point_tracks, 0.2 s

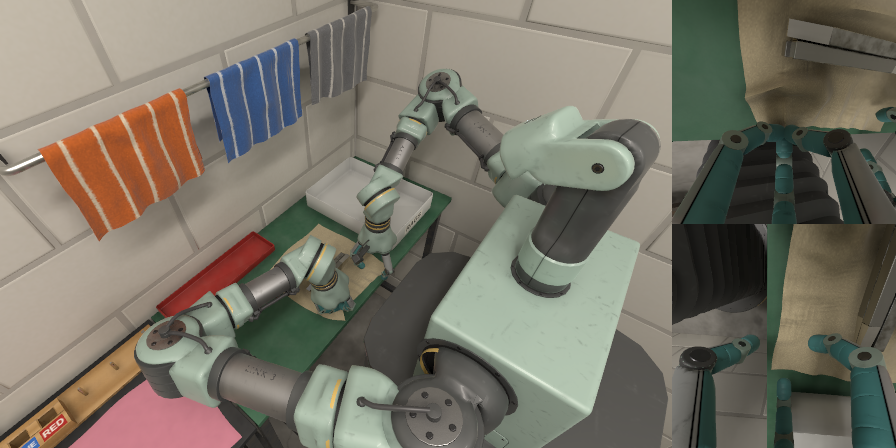R 108 109 959, 6 71 70, -42 -62 67, 60, tips 0 -38 147, 33 19 147, -33 19 146. L 9 199 882, 22 55 81, -2 -82 57, 0, tips 0 8 143, 6 -3 143, -4 -2 143. Base. Camera 1625, -3 -70 -72
0: (376.3, 232.6, 0.875)
1: (383.3, 274.6, 0.932)
2: (368.4, 253.6, 0.986)
3: (0.000, -0.038, 0.147)
4: (0.033, 0.019, 0.147)
5: (-0.033, 0.019, 0.146)
10: (327.0, 283.9, 0.786)
11: (338.6, 300.3, 0.888)
12: (338.8, 308.1, 0.877)
13: (0.000, 0.008, 0.143)
14: (0.006, -0.003, 0.143)
15: (-0.004, -0.002, 0.143)
base: (0.000, 0.000, 0.000)

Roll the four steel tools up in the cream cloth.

0: (375.9, 233.0, 0.878)
1: (385.2, 273.9, 0.937)
2: (365.9, 255.2, 0.987)
3: (0.000, -0.038, 0.146)
4: (0.033, 0.019, 0.146)
5: (-0.033, 0.019, 0.147)
10: (327.0, 284.0, 0.786)
11: (338.4, 294.1, 0.897)
12: (339.0, 314.7, 0.867)
13: (0.000, -0.016, 0.126)
14: (-0.024, 0.014, 0.114)
15: (0.025, 0.015, 0.114)
